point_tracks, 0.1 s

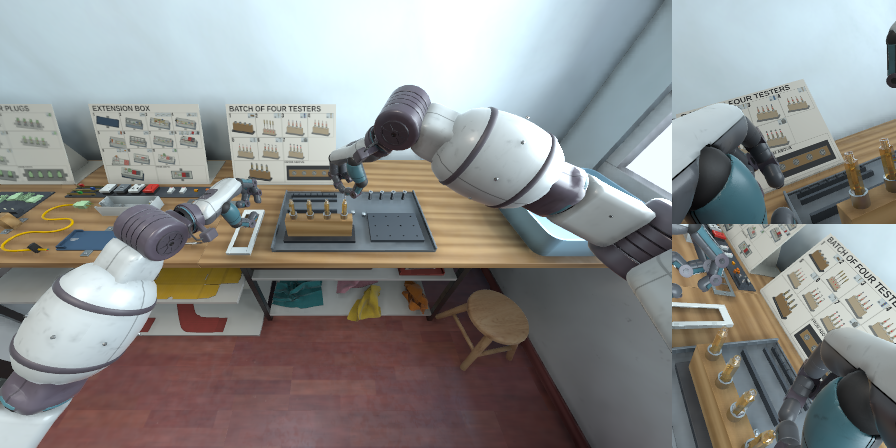R 27 -86 609, 0 70 71, -64 -55 54, 0, tips 24 47 133, 28 66 136, 9 55 83. L -218 -43 624, 39 25 88, -7 97 -24, 10, tips 24 -36 133, 26 -80 135, 9 -54 92. Base. Head 0 45. Camera 546, 0 -71 -71
0: (346.6, 150.4, 0.524)
1: (347.2, 193.3, 0.604)
2: (342.3, 189.8, 0.615)
3: (0.024, 0.047, 0.133)
4: (0.028, 0.066, 0.136)
5: (0.009, 0.055, 0.083)
10: (220.2, 191.7, 0.518)
11: (255.9, 213.0, 0.621)
12: (257.5, 202.6, 0.628)
13: (0.024, -0.036, 0.133)
14: (0.026, -0.080, 0.135)
15: (0.009, -0.054, 0.092)
base: (0.000, 0.000, 0.000)
head: (0.000, 0.786)

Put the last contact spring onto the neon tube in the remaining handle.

0: (346.6, 151.6, 0.526)
1: (347.2, 194.2, 0.606)
2: (342.3, 190.7, 0.617)
3: (0.025, 0.050, 0.132)
4: (0.028, 0.063, 0.134)
10: (220.4, 191.7, 0.518)
11: (256.0, 212.9, 0.621)
12: (257.7, 202.5, 0.628)
15: (0.008, -0.054, 0.092)
